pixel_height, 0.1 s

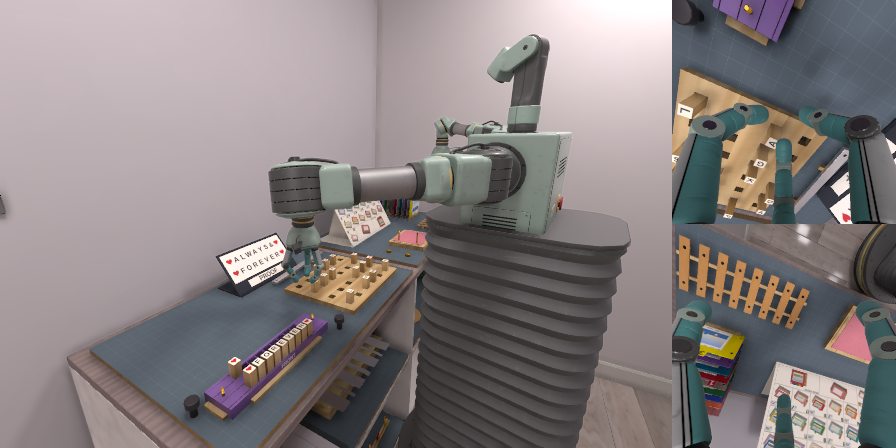R 514 213 1547, 0 100 0, -64 0 -76, 142, tips 0 -82 147, 71 41 147, -71 41 147. L -95 383 795, -1 100 -1, -91 -1 -42, 36, tips 0 26 147, 23 -13 146, -22 -13 146. Base. Camera 492, -1 28 96, 100 2 0

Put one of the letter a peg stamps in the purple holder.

R439175279t500500500i500500500m500500500 L312270101501450499501t500500500i501500500m500500500 B500500500
